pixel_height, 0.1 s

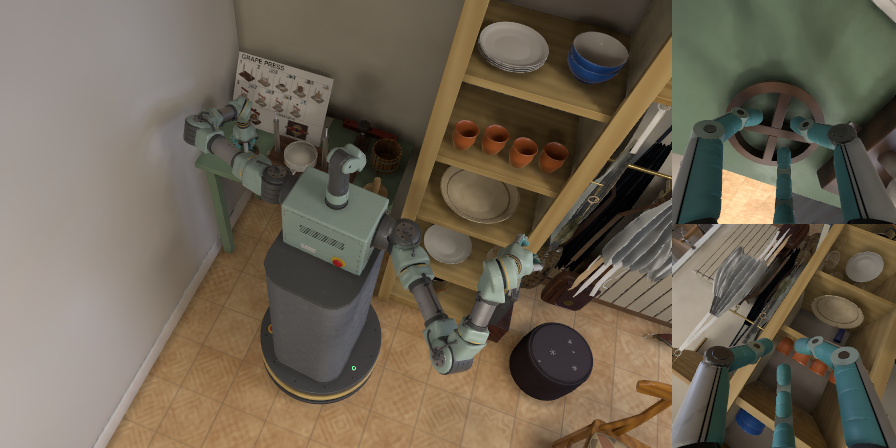R 590 1202 710, 59 56 59, -76 11 65, 30, tips 0 -23 147, 20 11 147, -20 11 147. L -277 1685 1464, 0 100 0, 78 0 63, 43, tips 0 17 147, 31 -18 147, -31 -18 147. Base. Camera 1713, 5 84 55, 100 -6 0

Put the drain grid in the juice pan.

R524252511500500500501t500500500i500501500m500501500 L246149017500500500501t500501500i500500500m500500500 B500500500
